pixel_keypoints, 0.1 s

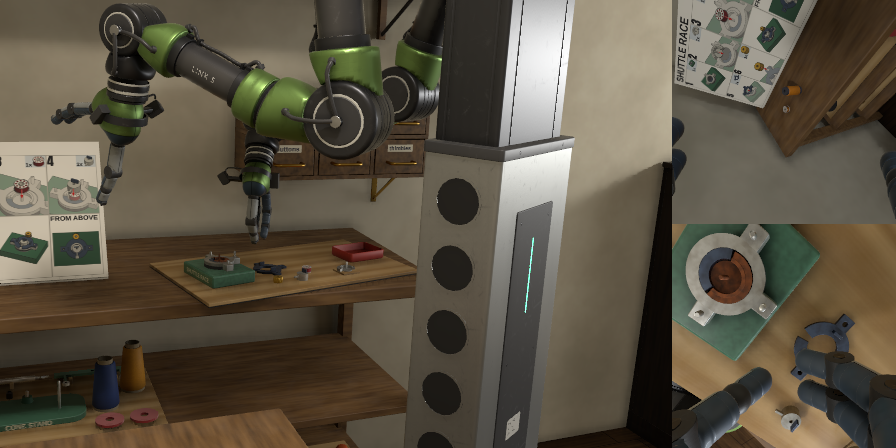R -167 20 1665, -4 96 27, 15 -26 95, 16, tips 0 -17 146, 12 16 146, -12 16 146. L -397 -107 1246, -64 49 59, 47 86 -20, 126, tips 0 75 145, 12 -74 147, -12 -74 147. Base. Camera 512, 5 -97 -23

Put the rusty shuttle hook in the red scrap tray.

R394436486391523487396515487t500500500i500500500m500500500 L285332500268456500230340500i500500500m500500500 B500500500
